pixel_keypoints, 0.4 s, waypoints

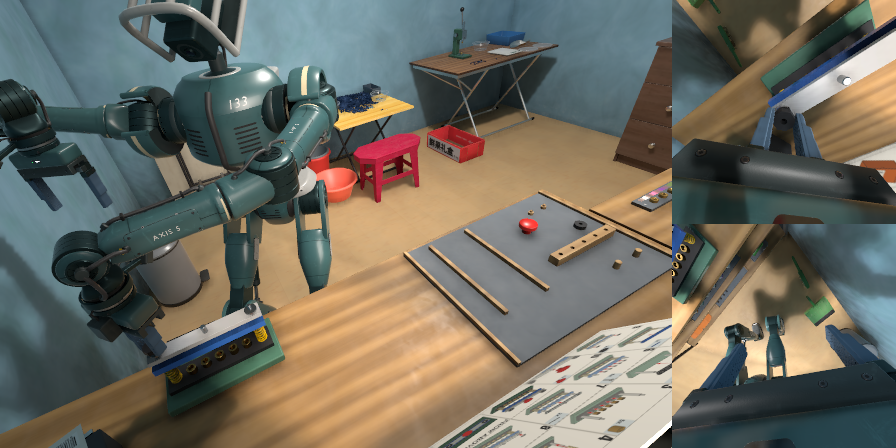R -536 -45 693, 13 79 60, -99 5 14, 110. L -325 212 582, 12 79 60, 93 12 -35, 27. Base. Camera 623, -13 -79 -60

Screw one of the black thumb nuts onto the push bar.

R207387500 L280613502333676513299682489 B500500500
